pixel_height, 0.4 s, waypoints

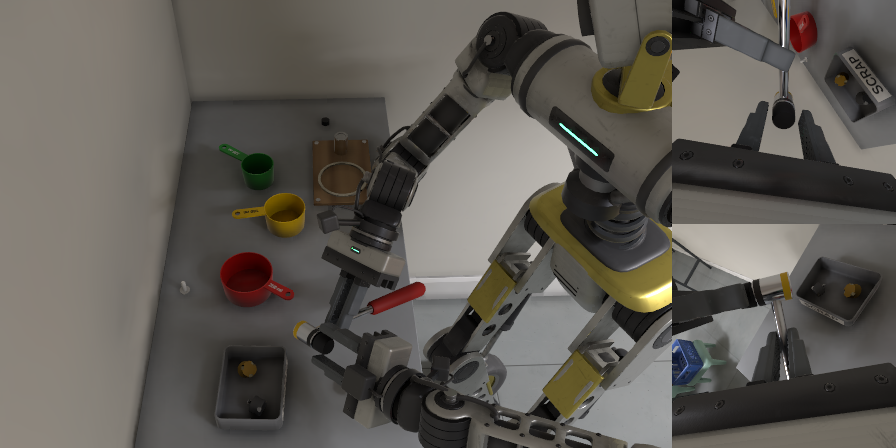R 4 839 584, -37 68 -63, -69 25 67, 11. L -12 812 524, -68 27 68, -23 80 -55, 37. Base. Camera 991, 0 73 68, 100 0 0

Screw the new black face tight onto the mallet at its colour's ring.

R337319152500500500489 L326345178568473433500 B500500500
